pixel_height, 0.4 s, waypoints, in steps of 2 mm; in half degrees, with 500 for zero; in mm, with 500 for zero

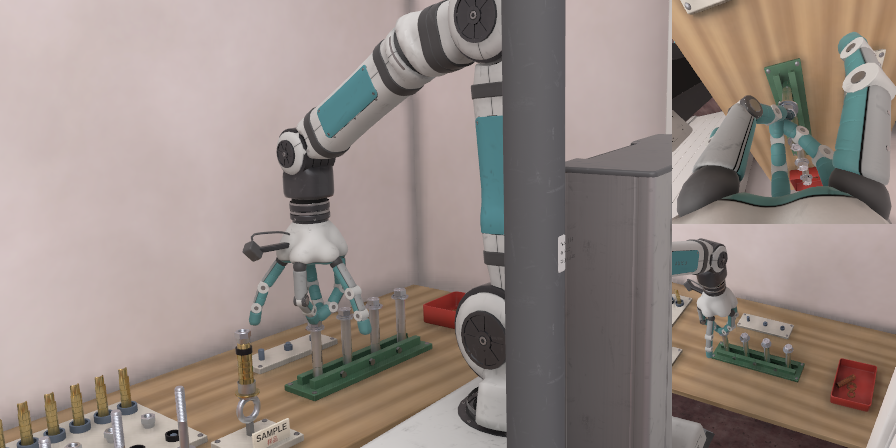R -51 400 1243, 0 100 -1, 39 1 92, 2, tips 0 -8 141, 89 -29 145, -6 9 138, -8 -4 137, -89 -29 145. Camera 1337, -1 20 98, 100 5 0

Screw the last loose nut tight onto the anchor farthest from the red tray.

R315318467499500500503t500521483i501500500m500484491r514496492l500500500
